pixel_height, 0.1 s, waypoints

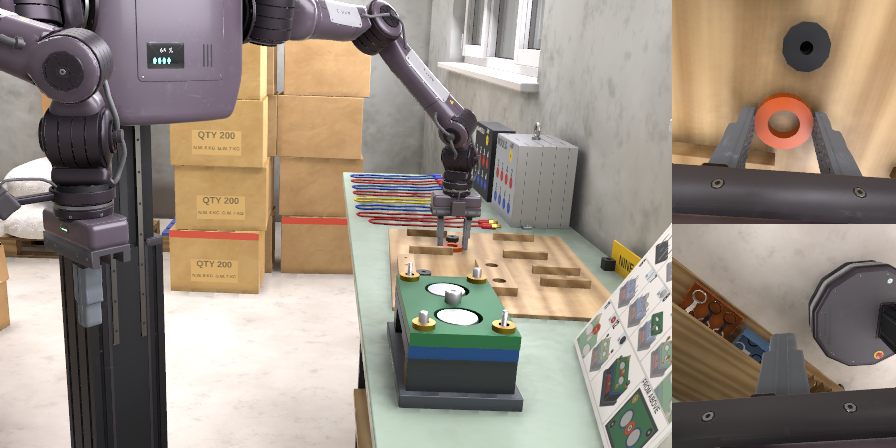R -274 324 778, 0 100 0, -73 0 68, 0. L 291 468 1623, 0 100 0, 100 0 0, 47. Base. Camera 491, 1 26 97, 100 -3 0

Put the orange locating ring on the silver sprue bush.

R089313167500500500501 L453229057499500500491 B500500500
